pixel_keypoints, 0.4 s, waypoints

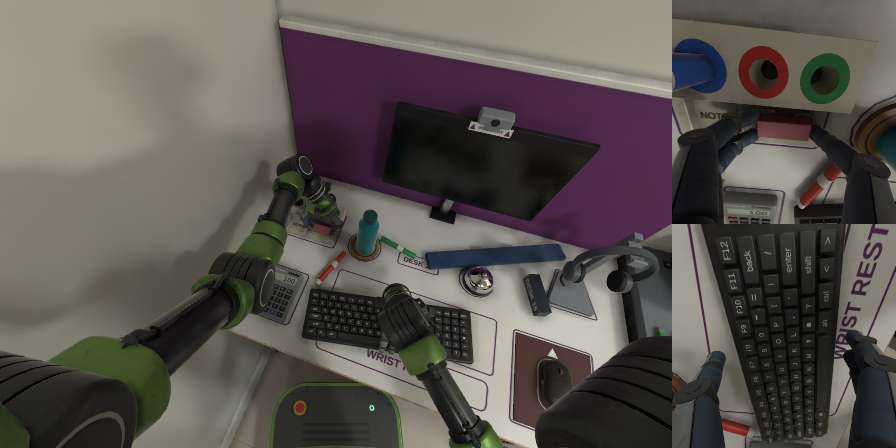R 135 244 794, 0 54 84, -15 83 -53, 126, tips 0 -75 145, 12 74 147, -12 74 147. L -44 12 969, -3 59 81, 95 28 -17, 52, tips 0 35 145, 12 -35 147, -12 -35 147. Base. Head 0 57. Camera 1599, 0 -54 -84

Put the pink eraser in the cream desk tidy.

R559618500t500500500i500500500m500500500 L485470502494509504476502501t500491498i500508498m500509499 B500500500 E500500
